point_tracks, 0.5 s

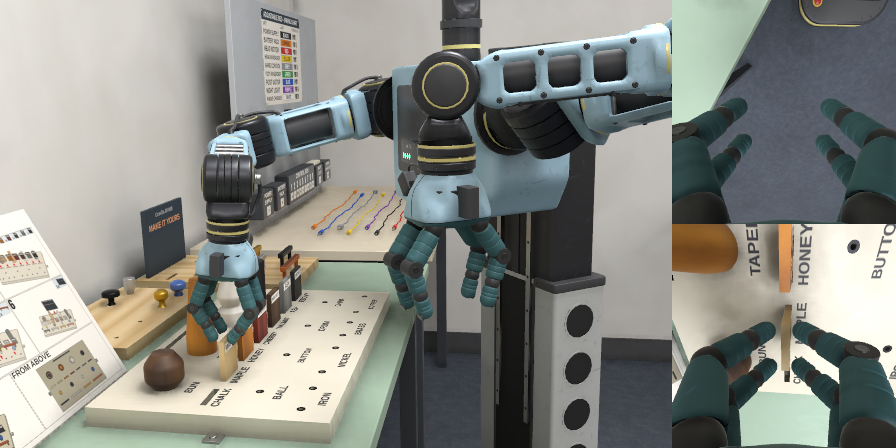R -158 152 1019, -4 98 20, 98 8 -18, 13, tips 19 -14 131, 19 15 131, -19 15 131, -19 -14 131. L 119 77 752, 4 98 20, 92 -11 38, 60, tips 18 38 131, 19 -38 131, -19 -38 131, -19 38 131. Base. Camera 1238, -4 -98 -19
0: (226.6, 247.8, 0.995)
1: (215.1, 327.3, 1.022)
2: (236.9, 329.6, 1.016)
3: (0.019, -0.014, 0.131)
4: (0.019, 0.015, 0.131)
5: (-0.019, 0.015, 0.131)
6: (-0.019, -0.014, 0.131)
10: (445.6, 183.3, 0.728)
11: (478.0, 289.2, 0.767)
12: (413.5, 300.6, 0.737)
13: (0.018, 0.038, 0.131)
14: (0.019, -0.038, 0.131)
15: (-0.019, -0.038, 0.131)
16: (-0.019, 0.038, 0.131)
base: (0.000, 0.000, 0.000)

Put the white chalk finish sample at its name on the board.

0: (234.6, 205.1, 1.072)
1: (223.1, 279.9, 1.100)
2: (244.6, 282.0, 1.094)
3: (0.019, -0.015, 0.131)
4: (0.019, 0.016, 0.131)
5: (-0.019, 0.016, 0.131)
6: (-0.019, -0.015, 0.131)
10: (445.5, 183.1, 0.728)
11: (477.9, 289.0, 0.767)
12: (413.4, 300.4, 0.737)
14: (0.019, -0.039, 0.131)
